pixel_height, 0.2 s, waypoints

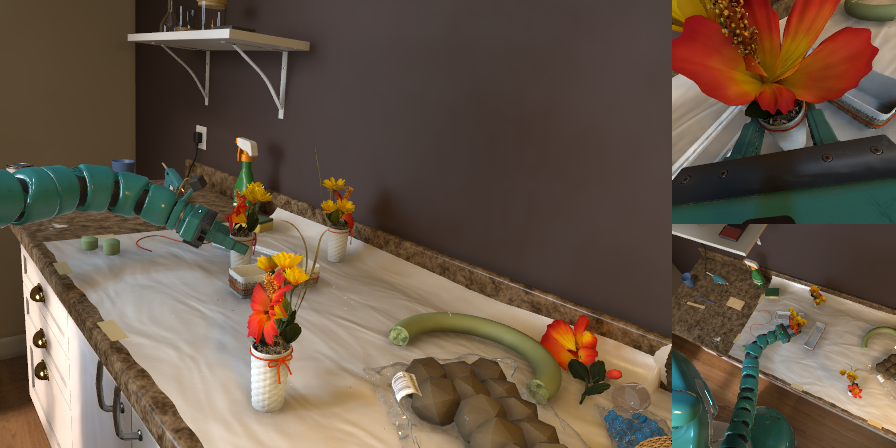R -162 321 1013, 92 38 8, 8 0 -100, 46. Camera 380, 2 25 97, 100 -9 0

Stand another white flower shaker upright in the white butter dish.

R243240067500499499489
